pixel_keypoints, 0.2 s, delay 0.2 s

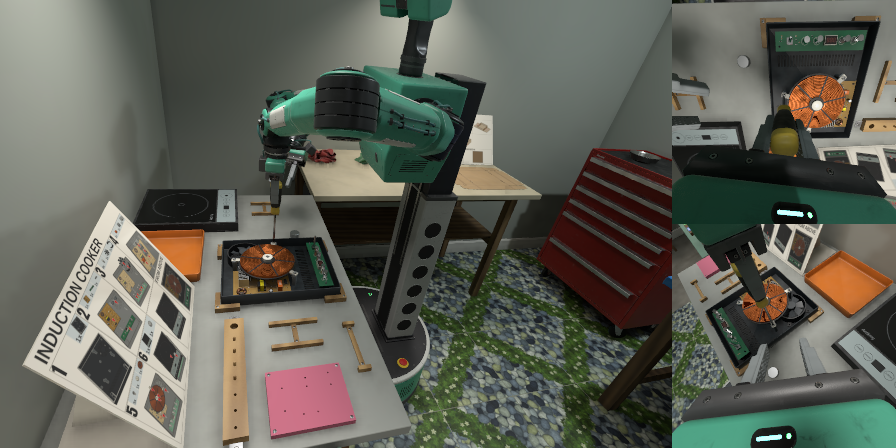R -176 -134 1107, -27 93 -24, -96 -23 16, 45. L -172 -78 994, -12 86 50, 6 51 -86, 29. Base. Camera 661, 12 -86 -50

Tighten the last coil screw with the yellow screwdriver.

R455385500 L440399502436460516441458488 B500500500
